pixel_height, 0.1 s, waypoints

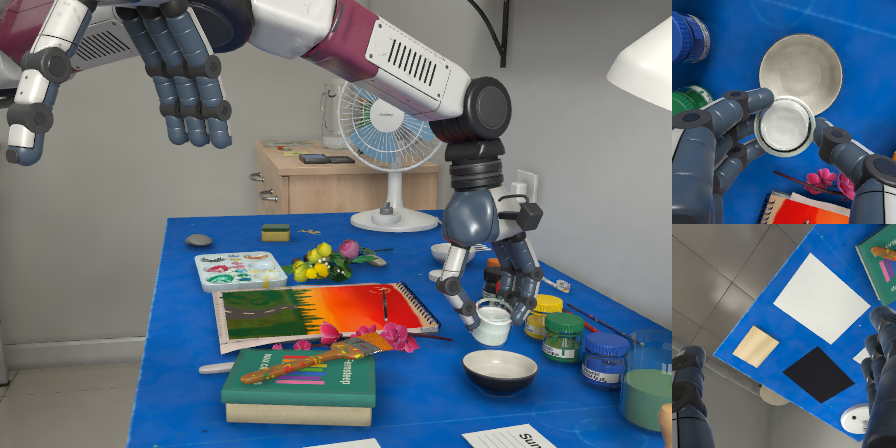R -148 40 494, 0 100 0, 56 0 83, 126, tips 0 -75 145, 23 74 147, 0 74 147, -23 74 147. L 185 268 784, 15 99 -8, -92 11 -37, 37, tips 0 28 145, 23 -17 146, 0 -26 146, -23 -20 147. Camera 351, 0 21 98, 100 -1 0

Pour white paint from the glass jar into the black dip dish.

R122131311 L491309084500500500486t500488497i500506498m500506499r500508498
